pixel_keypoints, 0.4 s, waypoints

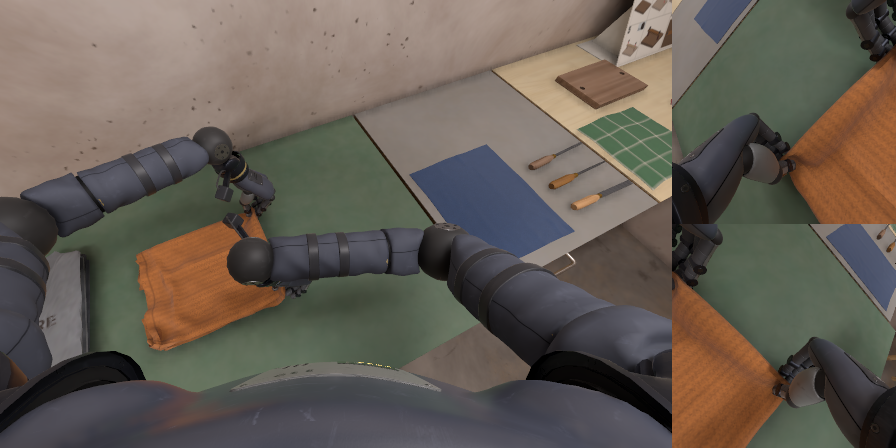R -124 134 633, -33 62 72, 74 -30 60, 4, tips 14 33 125, 20 52 126, 2 51 127, -13 48 122, -28 49 109. L -213 -30 727, -35 57 74, -90 0 -43, 2, tips 15 -33 125, 21 -51 126, 2 -49 127, -13 -47 122, -27 -49 110. Base. Head 0 60. Camera 1491, 0 -50 -87

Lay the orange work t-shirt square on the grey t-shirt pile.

R454526420439576434446572429t504537484i499480491m502488493r500499500l500500500 L421412432412465443418465439t504465484i499520491m503512494r500500500l500500500 B500500500
